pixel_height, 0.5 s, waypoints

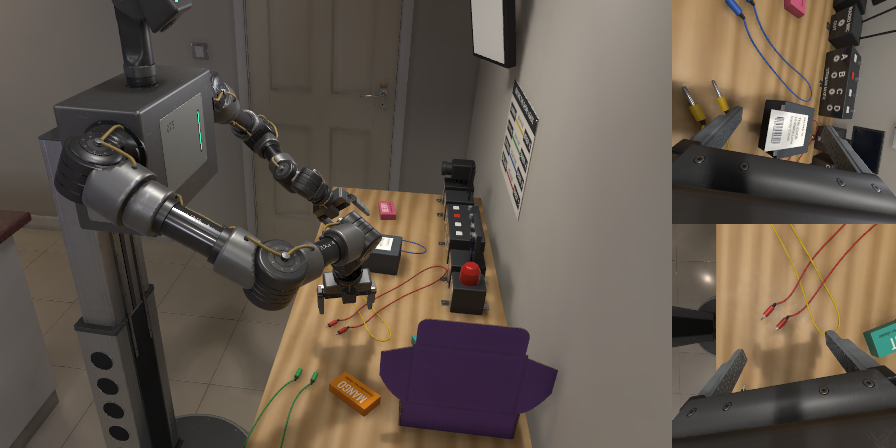R 41 845 1114, 0 94 33, 99 -5 13, 110. L 64 828 1533, 65 71 26, 76 -62 -20, 110. Base. Camera 962, 1 48 88, 100 -2 0

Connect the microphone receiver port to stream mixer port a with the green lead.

R344306117500501500500 L350219136500501500500 B459505350
